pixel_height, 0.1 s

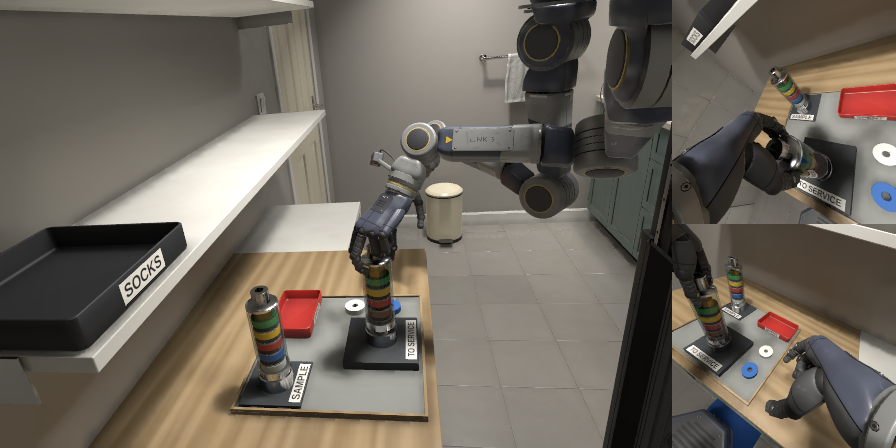R 119 451 995, 3 91 -42, -100 0 -6, 44, tips 15 7 125, 16 87 126, 6 44 74, -10 40 66, -21 39 60. L 36 417 765, 0 100 1, 82 -1 57, 52, tips 15 -13 124, 24 -81 125, 6 -81 125, -10 -42 56, -22 -42 51. Base. Camera 632, -4 40 92, 99 10 0

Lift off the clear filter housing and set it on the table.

R402224180t500500500i500500500m501500500r500500500l500500499 L375259216499454500485t504467492i498518497m499517496r500500500l500500500 B500500500
